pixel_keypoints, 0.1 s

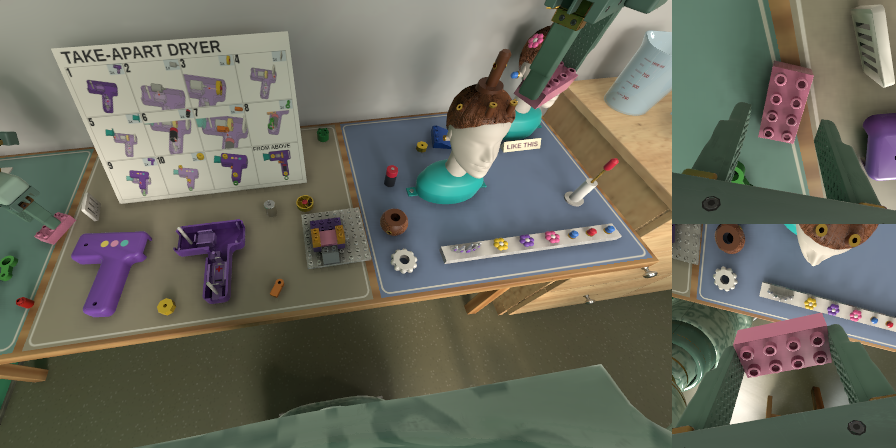R 244 -169 338, 1 54 84, 80 -51 32, 63. L -589 -11 596, -1 54 84, 96 24 -14, 50. Base. Head -9 57. Camera 546, 0 -54 -84

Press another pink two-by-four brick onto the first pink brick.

R804101501695292505732259496 L155437524225500520197488520 B500500500
